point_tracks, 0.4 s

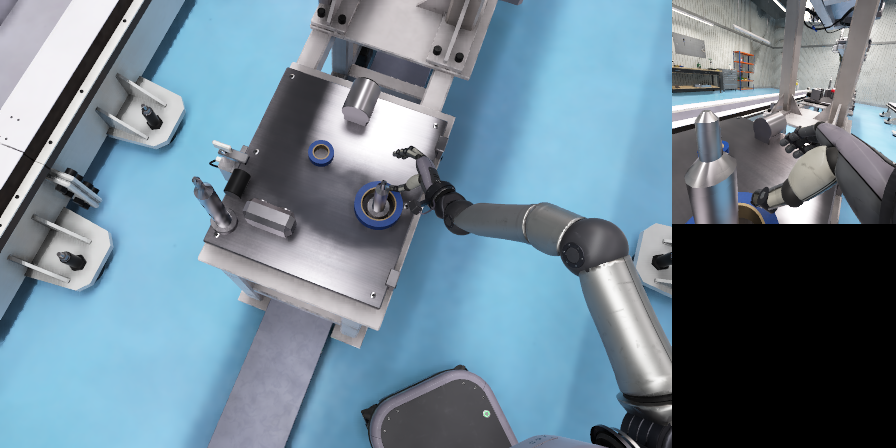R 133 -119 1137, -69 -5 72, 17 -98 9, 63, tips 13 0 104, 18 75 105, 4 75 105, -10 76 102. Camera 1880, 0 -30 -96
0: (440.5, 167.9, 1.051)
1: (392.0, 187.5, 1.134)
2: (397.7, 151.3, 1.141)
3: (0.013, 0.000, 0.104)
4: (0.018, 0.075, 0.105)
5: (0.004, 0.075, 0.105)
6: (-0.010, 0.076, 0.102)

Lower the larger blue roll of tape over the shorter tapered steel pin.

0: (483.3, 149.4, 0.979)
1: (428.3, 171.3, 1.062)
2: (434.0, 133.9, 1.069)
3: (0.013, 0.002, 0.105)
6: (-0.010, 0.077, 0.102)
